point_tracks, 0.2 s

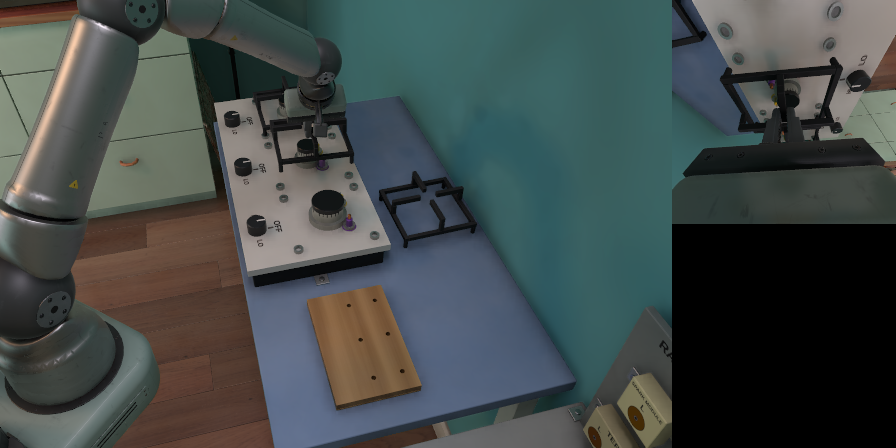R -48 -190 1200, -9 37 92, -98 13 -15, 8. Base. Camera 854, 0 -72 -69
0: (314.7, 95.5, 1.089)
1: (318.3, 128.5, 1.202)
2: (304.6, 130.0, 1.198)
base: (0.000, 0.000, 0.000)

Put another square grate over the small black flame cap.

0: (313.4, 106.2, 1.099)
1: (314.1, 137.3, 1.212)
2: (304.4, 138.7, 1.208)
